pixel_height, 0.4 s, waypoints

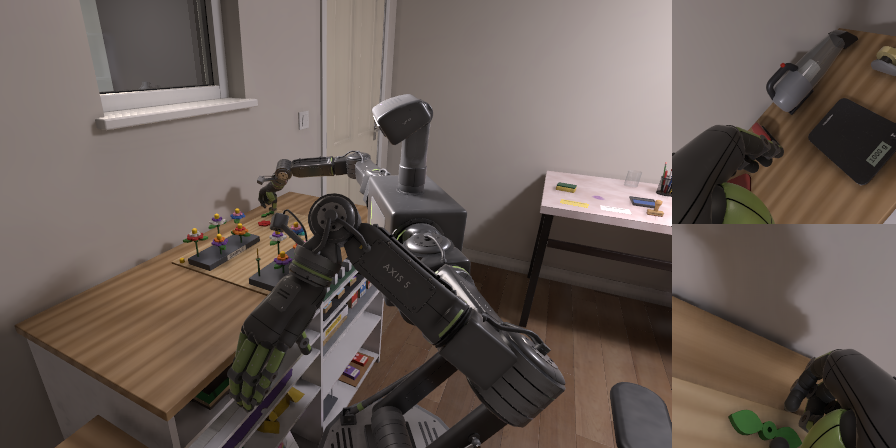R -281 607 1553, 0 100 0, -71 0 71, 13, tips 17 27 107, 17 67 107, 7 43 74, -10 40 65, -21 39 59. L -82 400 422, 0 100 0, 70 0 72, 96, tips 15 12 123, 21 -106 124, 4 -106 125, -13 -107 122, -28 -104 102. Base. Camera 637, 0 40 92, 100 -1 0

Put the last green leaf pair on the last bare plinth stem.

R268215002500500500501t500500500m500500500r500500500l501500499 B500500500
